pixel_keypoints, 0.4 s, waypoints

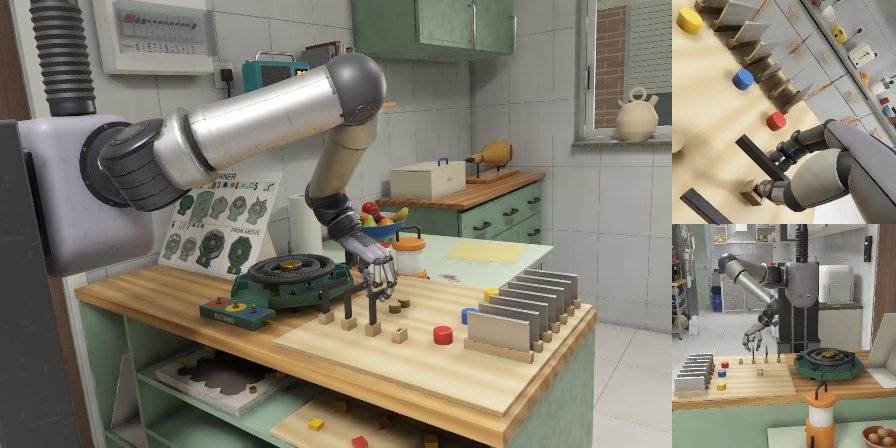R 74 122 919, 8 98 20, 76 7 -64, 18, tips 12 24 105, 20 55 106, 5 54 106, -8 34 56. Base. Camera 390, -8 -98 -20

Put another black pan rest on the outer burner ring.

R536503500535599495546602505t500507500i500491499m500493499r500500499 B500500500
